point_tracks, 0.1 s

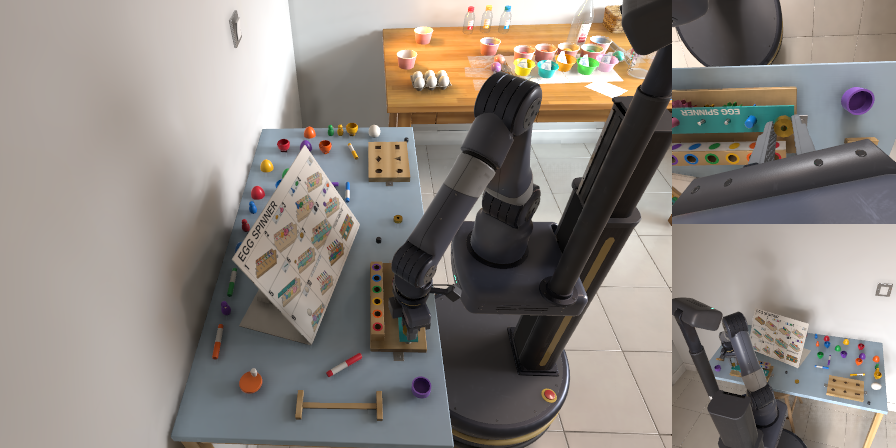R 164 235 1022, 7 71 70, 21 68 -70, 25. Base. Camera 957, -5 -71 -70
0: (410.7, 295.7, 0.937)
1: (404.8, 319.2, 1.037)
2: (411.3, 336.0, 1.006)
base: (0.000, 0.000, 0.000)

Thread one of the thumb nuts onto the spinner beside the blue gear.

0: (410.5, 297.0, 0.940)
1: (406.4, 324.8, 1.032)
2: (409.4, 332.5, 1.018)
